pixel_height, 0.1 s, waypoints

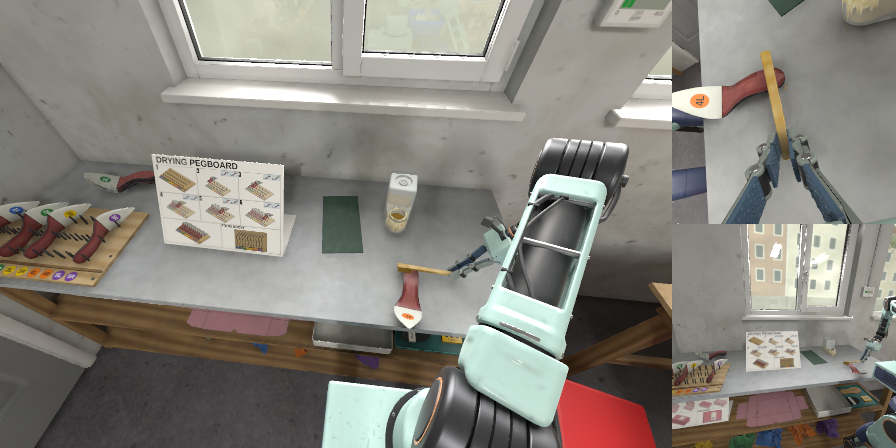R 363 718 438, -59 80 -5, 19 20 96, 13. Base. Head 6 49. Camera 762, 0 75 66, 100 0 0

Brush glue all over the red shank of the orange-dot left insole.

R468273043499499499497 B500499500 E499500
